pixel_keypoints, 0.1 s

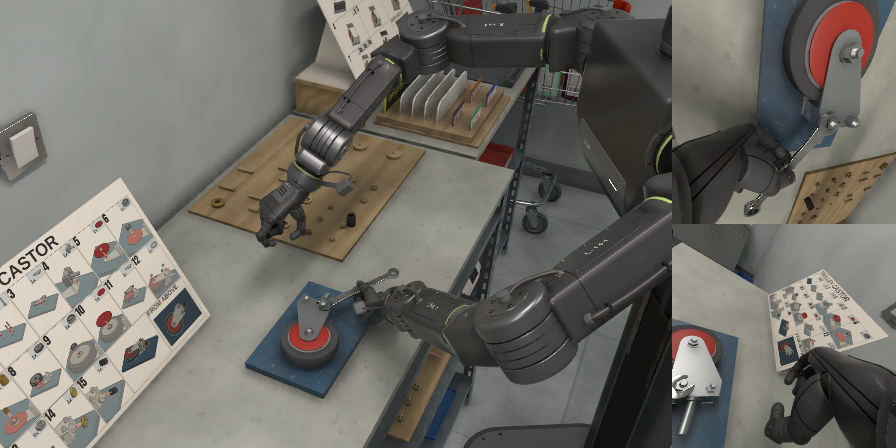R -94 34 1265, 0 79 61, -88 29 -38, 15, tips 14 20 91, 14 59 91, 5 36 62, -9 34 56, -18 33 50. L 44 114 1287, -40 -56 73, 0 -79 -61, 0, tips 12 -35 103, 19 -47 105, 6 -47 104, -9 -36 47, -18 -35 43. Base. Camera 938, 0 -79 -61

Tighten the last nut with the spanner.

R443444500456522501436533499t499500500i500500500m500500500r500500500l500500500 L552661498524587498523602500t501487495i499508497m499506497r500500500l500500500 B500500500
